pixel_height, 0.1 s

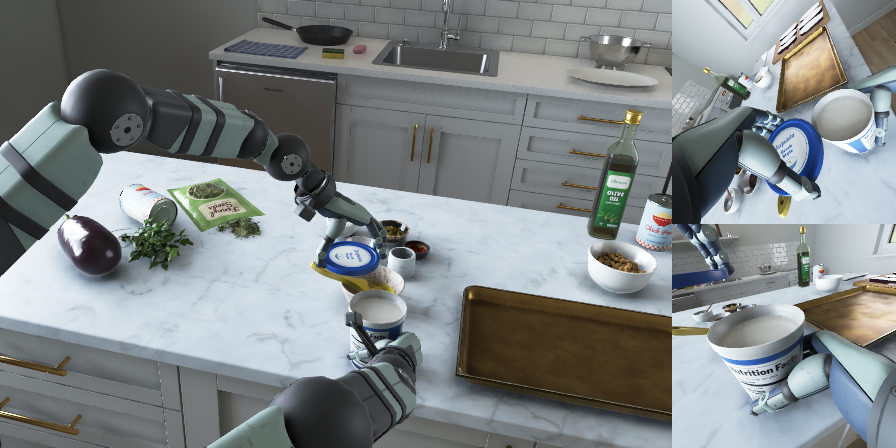R 95 638 789, -42 56 71, 86 0 51, 75, tips 12 -7 104, 17 83 106, 3 78 105, -10 76 102. L 49 519 862, 6 100 -6, -95 4 -32, 81, tips 13 14 101, 18 -90 104, 3 -91 105, -11 -89 102. Camera 673, 2 47 88, 100 -4 0

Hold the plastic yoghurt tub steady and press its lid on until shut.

R378346035500500500485t500504501i500499500m500496500r500500500 L369272153499518500497t500497501i499505502m500502500r501501500
